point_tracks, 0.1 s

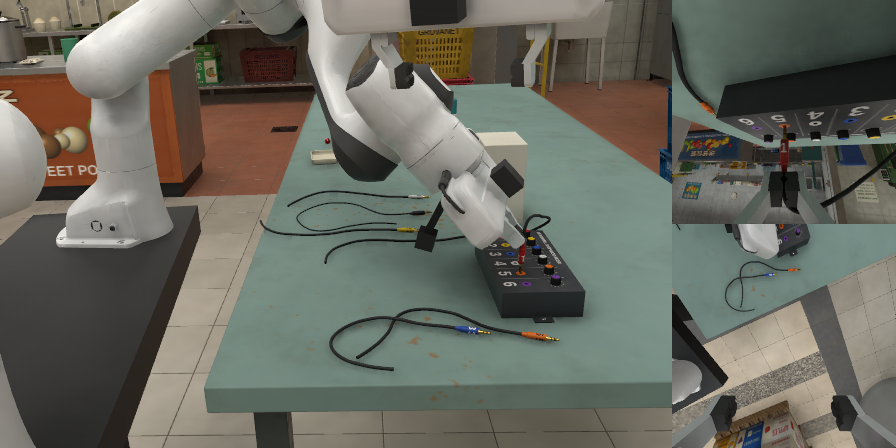R 94 -117 487, 14 88 45, 89 8 -44, 80. L 228 13 816, 68 73 8, 28 -36 89, 3. Camera 407, -4 -93 -36
0: (448.3, -106.2, 0.433)
1: (396.9, 71.3, 0.509)
2: (526.1, 67.4, 0.465)
10: (450.4, 164.2, 0.807)
11: (513.7, 229.9, 0.826)
12: (513.2, 236.6, 0.806)

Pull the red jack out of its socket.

0: (447.9, -106.4, 0.433)
1: (396.6, 71.2, 0.508)
2: (525.7, 67.2, 0.464)
10: (451.1, 142.3, 0.797)
11: (515.4, 209.6, 0.815)
12: (514.1, 215.7, 0.797)
